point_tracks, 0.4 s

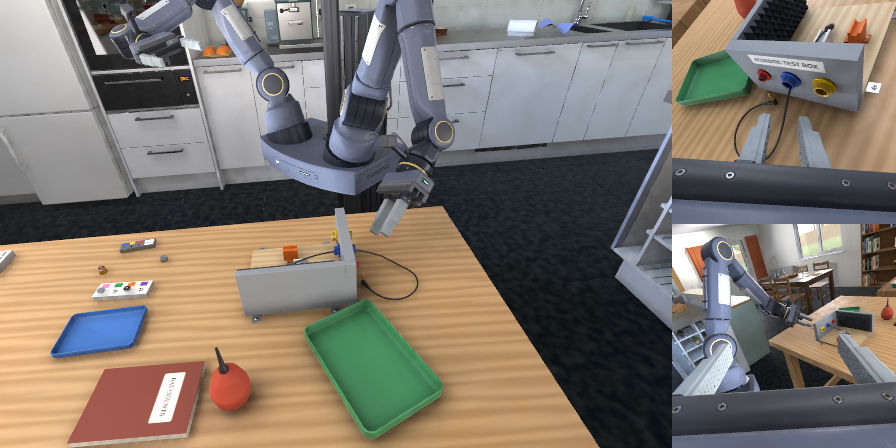R -393 -427 914, 83 35 -44, -56 61 -56, 110. L 88 9 707, -49 85 -18, -44 -6 90, 28. Camera 1343, -4 -82 -57
0: (149.3, 46.1, 0.967)
1: (198.2, 43.9, 0.951)
2: (156.8, 62.0, 0.877)
10: (408.7, 176.5, 0.729)
11: (374.0, 226.8, 0.728)
12: (387.5, 228.5, 0.686)

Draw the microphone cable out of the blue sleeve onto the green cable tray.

0: (149.3, 46.1, 0.966)
1: (198.2, 44.0, 0.951)
2: (156.7, 62.0, 0.877)
10: (400.6, 192.7, 0.725)
11: (365.7, 243.4, 0.725)
12: (378.8, 246.1, 0.682)
